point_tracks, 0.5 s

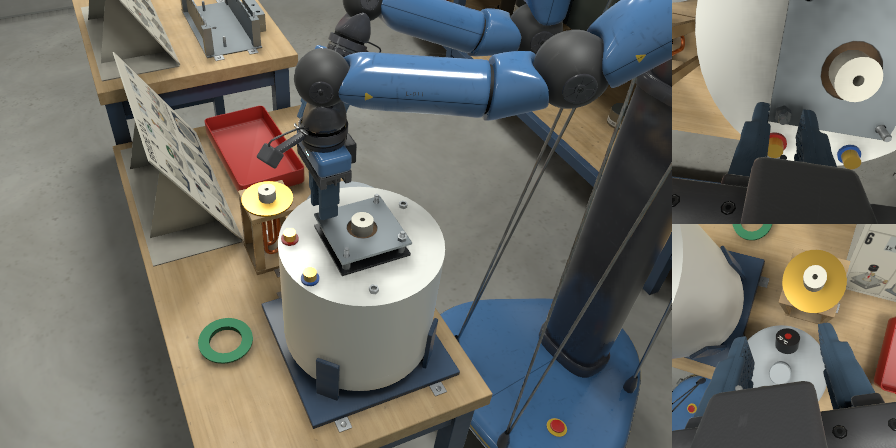R -32 -190 1176, -36 88 30, -74 -47 48, 56. L -18 -31 1005, 0 72 69, 39 64 -66, 25. Base. Camera 1691, 1 -72 -69
0: (341.5, 55.5, 1.141)
1: (332.7, 127.0, 1.158)
2: (302.4, 110.8, 1.195)
10: (322.5, 140.4, 0.921)
11: (328.7, 211.9, 0.990)
12: (317.9, 194.0, 1.019)
base: (0.000, 0.000, 0.000)

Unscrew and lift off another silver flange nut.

0: (341.6, 55.4, 1.140)
1: (332.8, 127.0, 1.158)
2: (302.5, 110.7, 1.195)
10: (321.8, 148.5, 0.931)
11: (327.5, 218.2, 1.000)
12: (317.5, 201.4, 1.028)
